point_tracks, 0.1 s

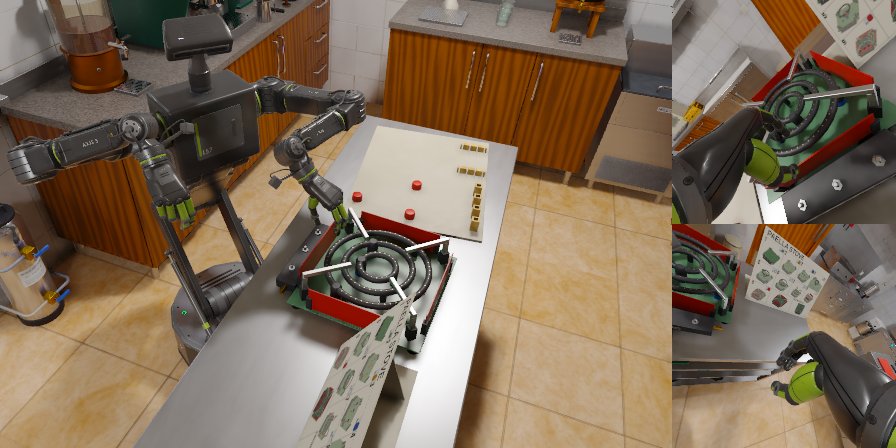R -358 -13 1195, -3 76 65, 63 52 -58, 24, tips 15 28 125, 23 66 125, 6 66 125, -10 40 66, -22 39 59. L -23 1 1384, 6 77 64, -87 -27 40, 45, tips 15 -17 124, 24 -77 125, 6 -77 126, -10 -40 65, -22 -40 58. Base. Camera 1948, 3 -76 -65
0: (171.8, 175.1, 1.116)
1: (176.9, 212.4, 1.207)
2: (185.4, 222.1, 1.182)
3: (0.015, 0.028, 0.125)
4: (0.023, 0.066, 0.125)
5: (0.006, 0.066, 0.125)
6: (-0.010, 0.040, 0.066)
7: (-0.022, 0.039, 0.059)
10: (323.2, 187.4, 1.307)
11: (316.0, 220.2, 1.397)
12: (336.9, 226.8, 1.371)
13: (0.015, -0.017, 0.124)
14: (0.024, -0.077, 0.125)
15: (0.006, -0.077, 0.126)
16: (-0.010, -0.040, 0.065)
17: (-0.022, -0.040, 0.058)
base: (0.000, 0.000, 0.000)

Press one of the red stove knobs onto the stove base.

0: (172.3, 174.9, 1.117)
1: (177.2, 212.3, 1.208)
2: (185.7, 222.0, 1.182)
3: (0.014, 0.027, 0.125)
7: (-0.021, 0.039, 0.059)
10: (340.1, 173.8, 1.318)
11: (331.3, 206.8, 1.408)
12: (352.2, 213.9, 1.381)
13: (0.015, -0.016, 0.124)
16: (-0.010, -0.040, 0.066)
17: (-0.021, -0.040, 0.058)
